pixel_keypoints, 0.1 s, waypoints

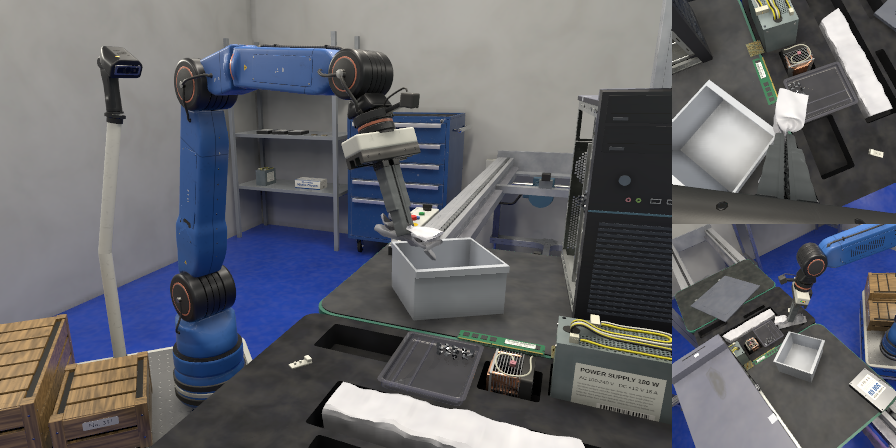R 117 7 842, 27 96 -3, -80 21 -56, 2. Camera 404, -1 -96 -27

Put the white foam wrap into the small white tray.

R575397560598488572593491572
